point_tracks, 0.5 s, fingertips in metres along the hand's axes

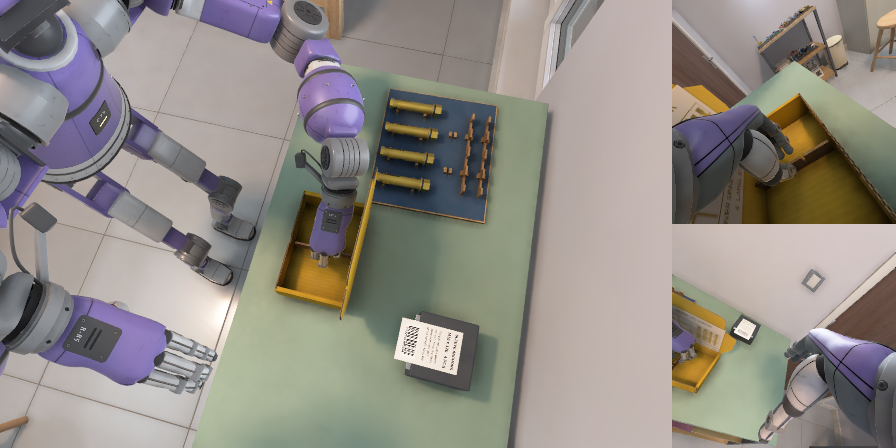R -206 139 525, 3 32 95, 91 37 -15, 96, tips 15 -12 123, 21 106 124, 4 106 125, -13 107 122. L -23 49 898, 1 37 93, 23 -90 36, 15, tips 15 -31 125, 23 -60 126, 7 -61 125, -10 -42 57. Base. Camera 912, -3 -32 -95
0: (111.7, 330.4, 0.411)
1: (122.5, 319.2, 0.534)
2: (205.2, 359.3, 0.516)
3 thumb: (0.015, -0.012, 0.123)
4 index: (0.021, 0.106, 0.124)
5 middle: (0.004, 0.106, 0.125)
6 ring: (-0.013, 0.107, 0.122)
10: (321.7, 225.5, 0.787)
11: (325.8, 239.1, 0.905)
12: (321.7, 254.7, 0.892)
13 thumb: (0.015, -0.031, 0.125)
14 index: (0.023, -0.060, 0.126)
15 middle: (0.007, -0.061, 0.125)
16 ring: (-0.010, -0.042, 0.057)
base: (0.000, 0.000, 0.000)

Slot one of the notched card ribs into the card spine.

0: (111.8, 330.0, 0.411)
1: (122.6, 318.9, 0.534)
2: (205.3, 359.0, 0.516)
10: (326.4, 169.6, 0.769)
11: (328.6, 188.3, 0.889)
12: (329.5, 210.4, 0.870)
13 thumb: (0.015, -0.024, 0.125)
14 index: (0.023, -0.069, 0.126)
15 middle: (0.007, -0.069, 0.125)
16 ring: (-0.010, -0.040, 0.065)
